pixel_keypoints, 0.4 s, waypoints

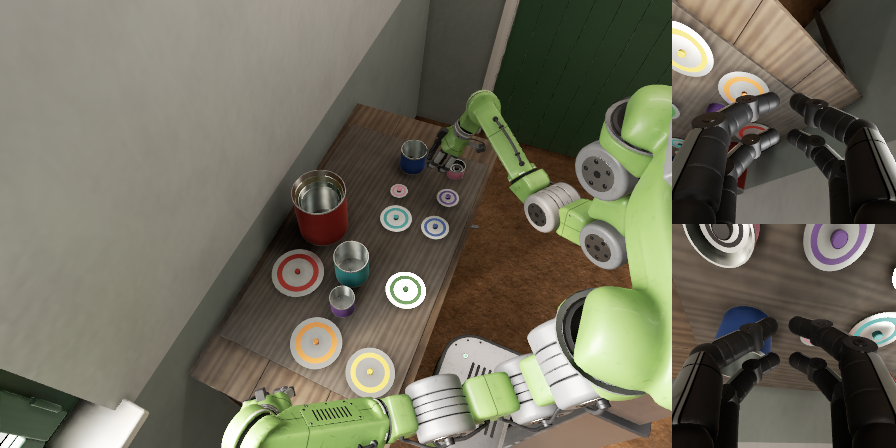R 304 -189 1347, -30 44 85, -22 83 -51, 9, tips 18 -12 147, 18 12 146, -18 12 147, -18 -12 147. L -124 358 877, -4 20 98, -96 26 -9, 8, tips 18 12 146, 18 -12 147, -18 -11 146, -18 11 146. Base. Camera 1167, -6 -54 -84

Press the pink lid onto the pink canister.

R588386499570413501569427497t500500500i500501500m500500500r500500500 L430788500429771500445763500t500500500i500499500m500500500r500500500 B500500500
